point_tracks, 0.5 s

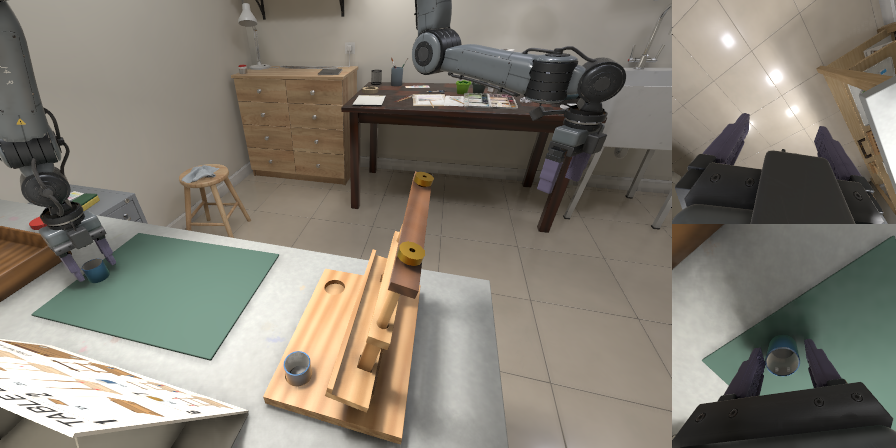R -555 98 748, 4 83 56, 60 -47 65, 56. L 502 -98 728, 4 83 56, -87 30 -39, 94. Base. Camera 513, -4 -83 -56
0: (67.3, 222.0, 0.681)
1: (74.8, 274.9, 0.723)
2: (111.0, 256.6, 0.773)
10: (579.5, 125.8, 0.661)
11: (543.4, 185.8, 0.706)
12: (574.0, 173.0, 0.751)
base: (0.000, 0.000, 0.000)

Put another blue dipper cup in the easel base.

0: (67.5, 223.4, 0.682)
1: (76.8, 275.1, 0.727)
2: (109.2, 258.7, 0.771)
10: (579.5, 125.8, 0.661)
11: (543.4, 185.8, 0.706)
12: (574.0, 173.0, 0.750)
